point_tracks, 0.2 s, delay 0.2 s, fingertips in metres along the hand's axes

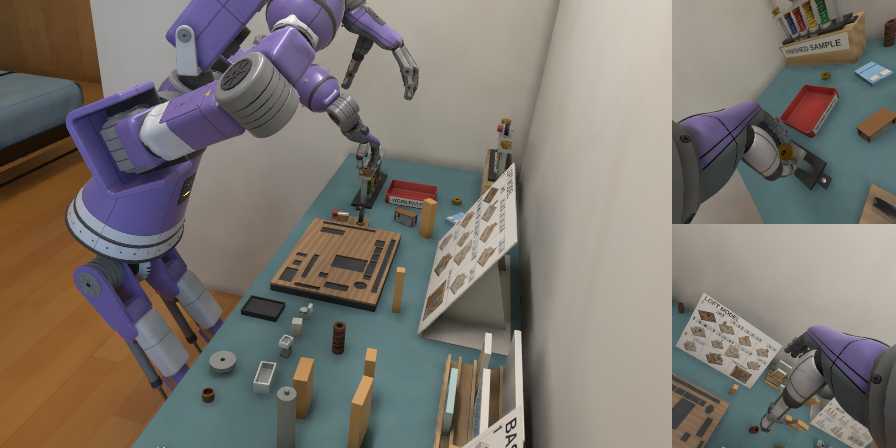R 76 -248 998, -6 88 47, 96 17 -21, 96, tips 15 -12 123, 21 106 124, 4 106 125, -13 107 122. L 90 -165 1655, -6 88 47, -69 30 -66, 24, tips 16 -27 124, 23 -66 125, 6 -66 124, -10 -40 63. Base. Camera 1552, 6 -88 -47
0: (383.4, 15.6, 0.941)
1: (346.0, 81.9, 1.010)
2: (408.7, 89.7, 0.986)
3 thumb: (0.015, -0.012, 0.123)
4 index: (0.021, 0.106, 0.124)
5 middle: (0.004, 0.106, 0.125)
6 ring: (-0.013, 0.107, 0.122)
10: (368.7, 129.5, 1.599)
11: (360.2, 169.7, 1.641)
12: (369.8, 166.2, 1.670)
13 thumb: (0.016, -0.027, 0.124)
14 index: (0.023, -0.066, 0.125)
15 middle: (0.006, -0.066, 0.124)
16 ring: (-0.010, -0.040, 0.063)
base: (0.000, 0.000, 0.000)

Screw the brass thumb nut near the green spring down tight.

0: (383.3, 15.6, 0.942)
1: (346.0, 81.9, 1.011)
2: (408.6, 89.6, 0.986)
10: (368.4, 129.5, 1.600)
11: (360.1, 167.7, 1.655)
12: (369.7, 168.0, 1.657)
13 thumb: (0.016, -0.048, 0.118)
14 index: (0.022, -0.058, 0.123)
15 middle: (0.006, -0.056, 0.122)
16 ring: (-0.010, -0.040, 0.059)
